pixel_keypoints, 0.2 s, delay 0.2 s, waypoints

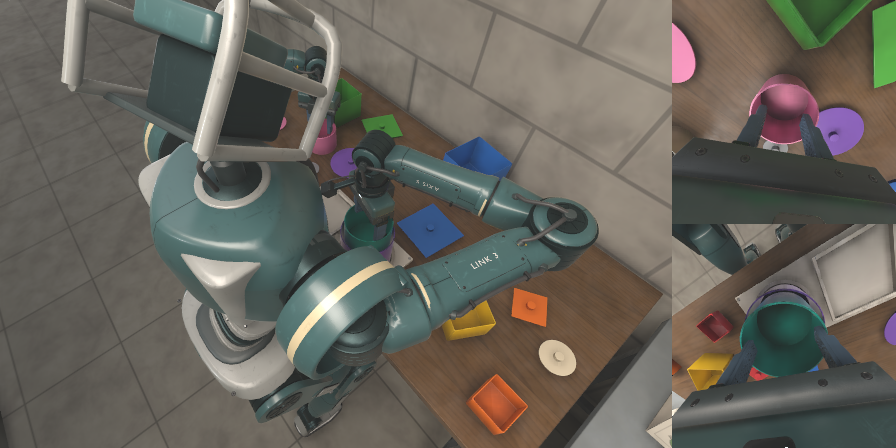R 72 -4 797, 3 57 82, -40 -74 53, 81. L -45 -293 1096, 2 56 83, 93 29 -22, 47. Base. Camera 811, -2 -56 -83

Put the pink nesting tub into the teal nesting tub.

R533466557541541550520488551 L482307507497362505471352508 B500500500
